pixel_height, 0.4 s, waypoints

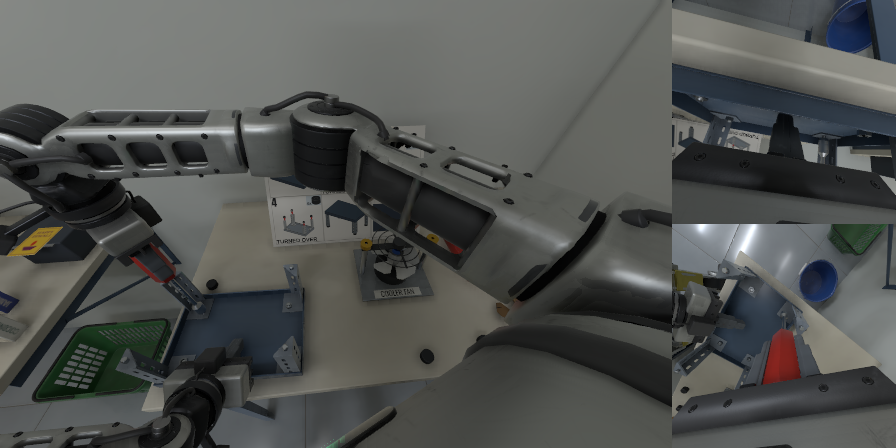R -294 311 208, 0 100 0, -82 0 58, 29. L -195 481 134, -5 70 72, -100 0 -7, 0. Base. Head -26 46. Camera 499, 0 72 70, 100 0 0

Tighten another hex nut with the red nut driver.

R157266186499583500490 L236346015499500500500 B500500500 E499499
